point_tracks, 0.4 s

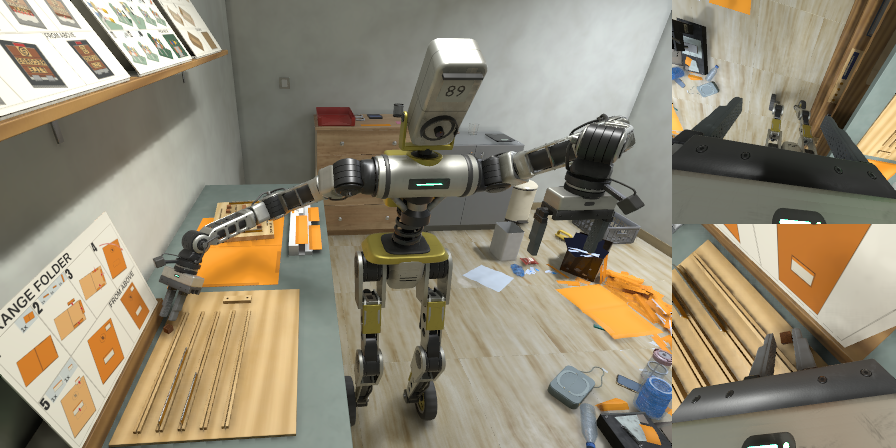R -458 247 994, -31 94 -14, -89 -23 39, 24. L 448 46 719, -2 88 48, -100 3 -9, 110. Base. Camera 1603, 2 -88 -48
0: (184.0, 271.1, 1.010)
1: (173.8, 315.8, 0.985)
2: (162.4, 310.5, 1.002)
10: (581.8, 190.5, 0.661)
11: (529.9, 247.3, 0.713)
12: (591.5, 245.0, 0.725)
base: (0.000, 0.000, 0.000)

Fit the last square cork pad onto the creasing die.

0: (184.1, 271.3, 1.012)
1: (173.9, 315.9, 0.987)
2: (162.5, 310.6, 1.004)
10: (581.7, 190.3, 0.661)
11: (529.8, 247.1, 0.713)
12: (591.4, 244.9, 0.725)
